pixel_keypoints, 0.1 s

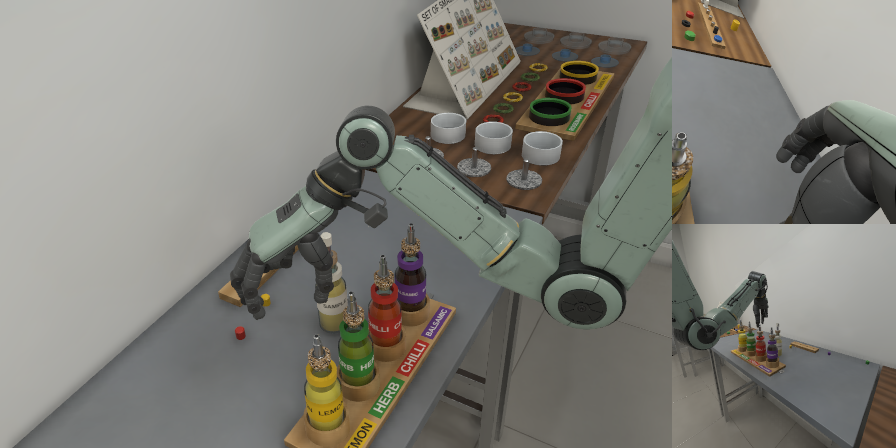R -66 106 922, 5 82 57, -98 15 -13, 71, tips 19 13 149, 31 103 150, 8 103 150, -13 48 79. Base. Camera 810, -6 -80 -59

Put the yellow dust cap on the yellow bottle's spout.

R437502542470590542423607539t500509500i500490500m501490500r500501500 B500500500
